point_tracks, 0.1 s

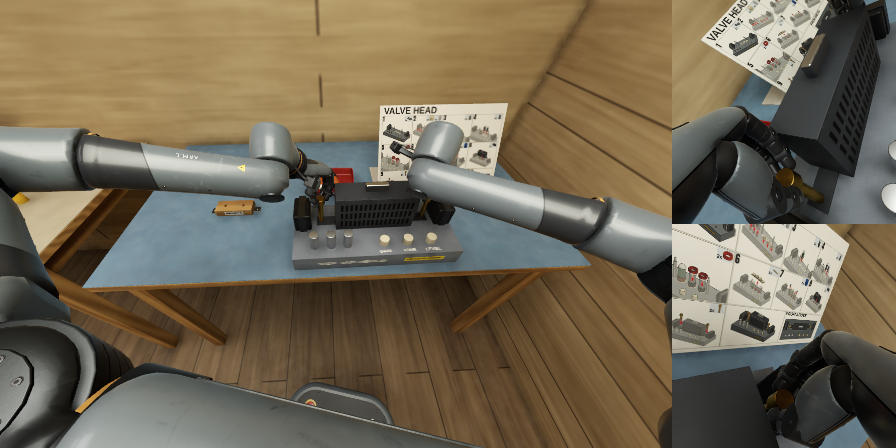R 254 -81 614, 1 65 76, 73 -52 44, 16, tips 17 32 123, 25 65 125, 6 64 124, -13 42 57. L -42 -69 602, 0 65 76, -60 61 -52, 17, tips 17 -29 124, 25 -63 125, 6 -62 124, -13 -42 57. Camera 1356, 0 -66 -75
0: (443.3, 154.8, 0.523)
1: (424.0, 196.5, 0.606)
2: (431.2, 190.4, 0.622)
3: (0.017, 0.032, 0.123)
4: (0.025, 0.065, 0.125)
5: (0.006, 0.064, 0.124)
6: (-0.013, 0.042, 0.057)
10: (316.7, 158.6, 0.511)
11: (315.0, 201.3, 0.592)
12: (323.8, 193.7, 0.612)
13: (0.017, -0.029, 0.124)
14: (0.025, -0.063, 0.125)
15: (0.006, -0.062, 0.124)
16: (-0.013, -0.042, 0.057)

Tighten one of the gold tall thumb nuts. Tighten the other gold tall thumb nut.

0: (444.0, 154.7, 0.522)
1: (426.1, 195.4, 0.608)
2: (430.4, 191.9, 0.617)
3: (0.018, 0.043, 0.120)
4: (0.024, 0.057, 0.123)
5: (0.006, 0.058, 0.122)
10: (316.3, 157.8, 0.512)
11: (316.9, 198.9, 0.597)
12: (322.1, 194.4, 0.608)
13: (0.017, -0.038, 0.122)
14: (0.025, -0.061, 0.124)
15: (0.006, -0.059, 0.123)
